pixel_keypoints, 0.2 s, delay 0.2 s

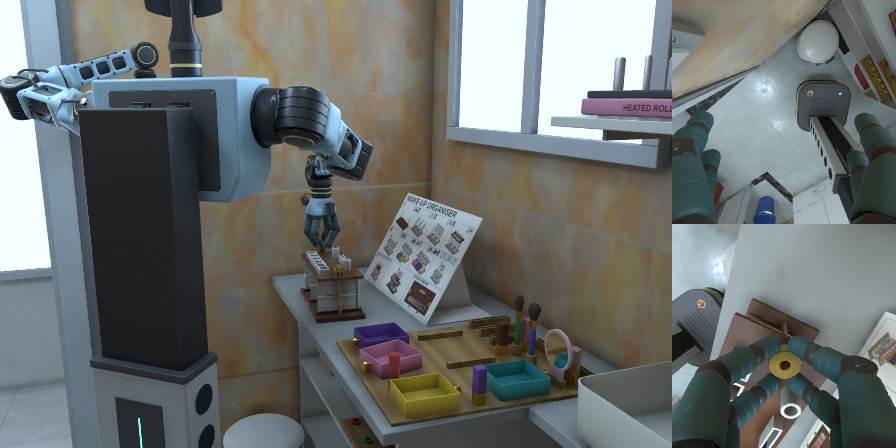R -41 53 1703, 1 98 22, 77 -15 62, 5, tips 19 -10 131, 19 11 131, -19 11 131, -19 -11 131. L -496 -221 1578, 1 98 21, 93 7 -35, 112, tips 19 66 131, 19 -66 131, -19 -66 131, -19 66 131. Base. Camera 568, -1 -98 -21

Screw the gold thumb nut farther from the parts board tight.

R484465500482526505487526495t500505500i500494500m500497500r500506500 L312307500336376500295375500 B500500500
